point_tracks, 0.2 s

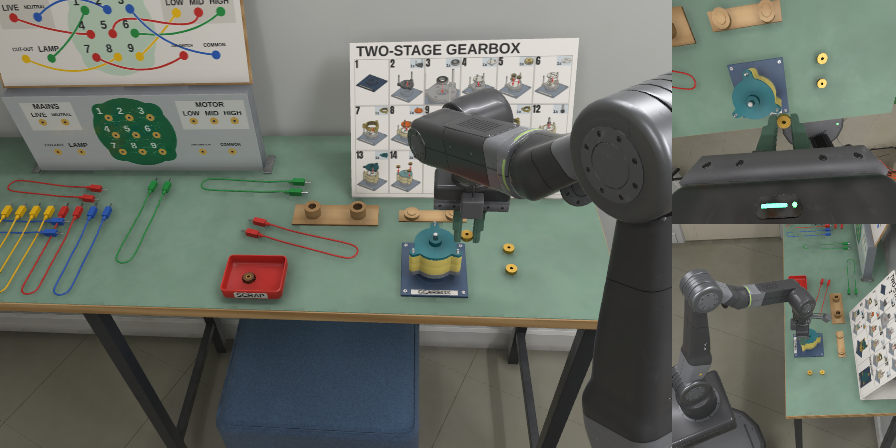R 213 16 994, 8 70 71, 99 4 -15, 18. Base. Camera 861, -8 -70 -71
0: (471.6, 176.9, 0.909)
1: (454.0, 232.1, 0.997)
2: (478.1, 233.0, 0.991)
base: (0.000, 0.000, 0.000)

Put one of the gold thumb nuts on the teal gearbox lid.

0: (464.9, 176.4, 0.912)
1: (453.6, 232.7, 0.997)
2: (465.5, 230.3, 0.998)
